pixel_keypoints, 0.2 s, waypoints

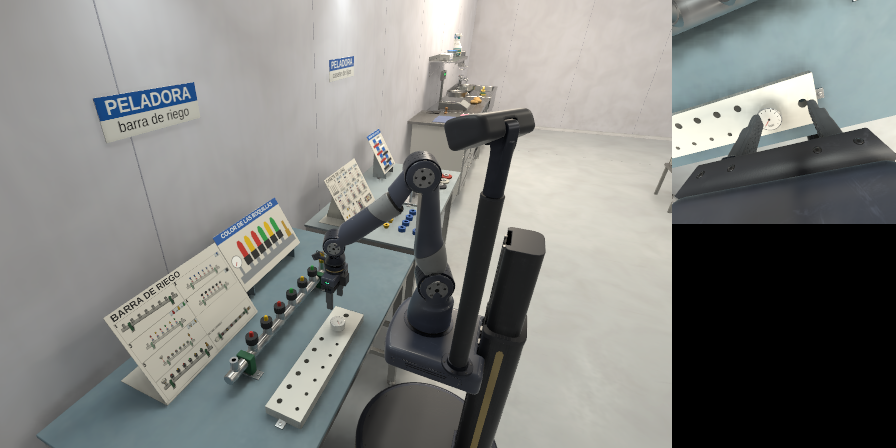R -3 254 1238, 0 88 48, 43 -43 79, 66. Base. Camera 925, -1 -88 -47

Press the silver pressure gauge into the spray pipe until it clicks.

R500582478494638477505614479
